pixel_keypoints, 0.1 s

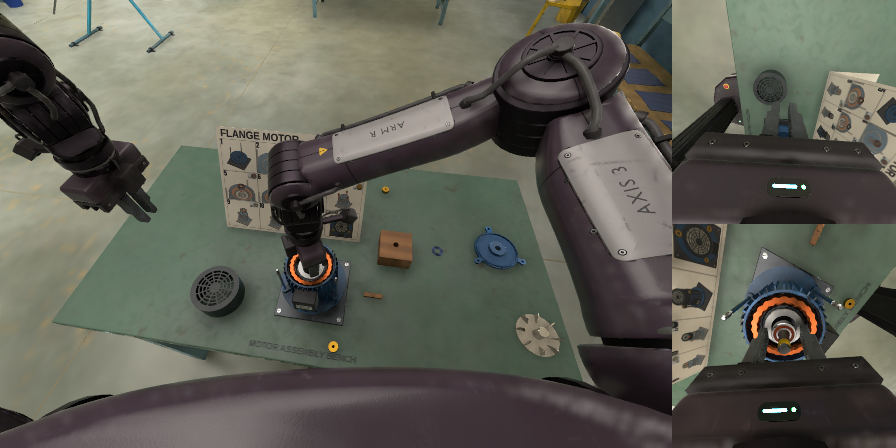R -59 86 599, 0 57 82, 36 77 -53, 45. L -359 -23 498, 0 56 83, 17 -81 56, 12. Base. Camera 1480, 0 -57 -82

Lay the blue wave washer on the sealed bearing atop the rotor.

R468509488469535490478571490 L263409500 B500500500
